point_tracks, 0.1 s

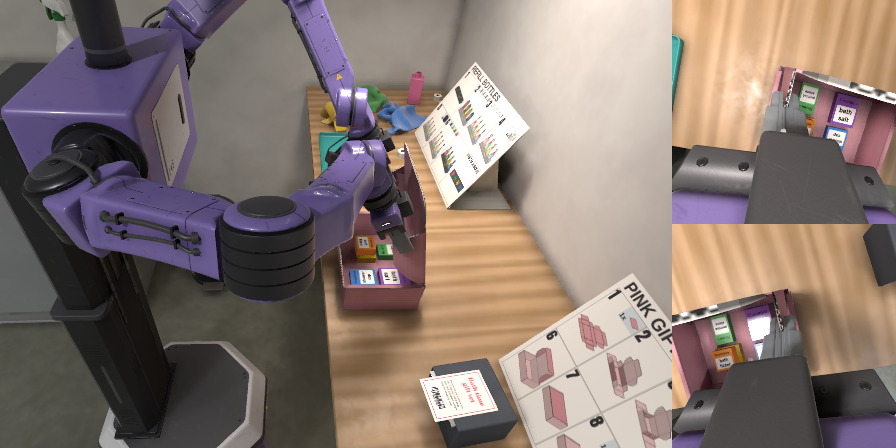R 134 40 865, 43 67 60, 0 67 -75, 2. L 121 -105 1028, 43 62 65, 15 66 -73, 4. Base. Camera 1632, 7 -75 -66
0: (380.7, 200.3, 0.793)
1: (402.6, 239.5, 0.873)
2: (404.0, 247.5, 0.856)
10: (367.2, 139.2, 0.950)
11: (388.2, 180.8, 1.019)
12: (385.8, 174.7, 1.037)
base: (0.000, 0.000, 0.000)

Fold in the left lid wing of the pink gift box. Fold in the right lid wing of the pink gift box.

0: (349.2, 217.6, 0.812)
1: (385.9, 247.4, 0.885)
2: (387.2, 256.0, 0.868)
10: (340.1, 153.2, 0.974)
11: (372.8, 188.0, 1.033)
12: (370.7, 181.6, 1.052)
